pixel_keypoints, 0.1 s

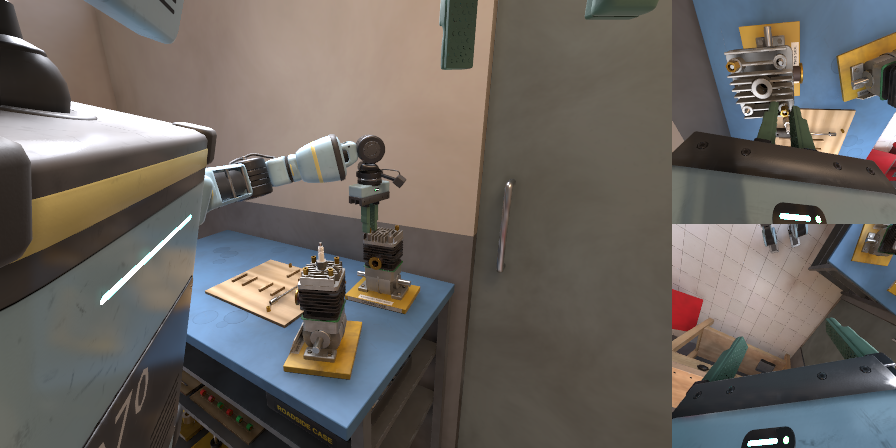R 94 -104 172, 4 95 30, -14 -29 95, 110. L 92 8 890, 3 95 30, -73 23 -65, 17. Base. Camera 489, -4 -95 -30

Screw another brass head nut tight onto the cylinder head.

L532438500528506499537501500 B500500500
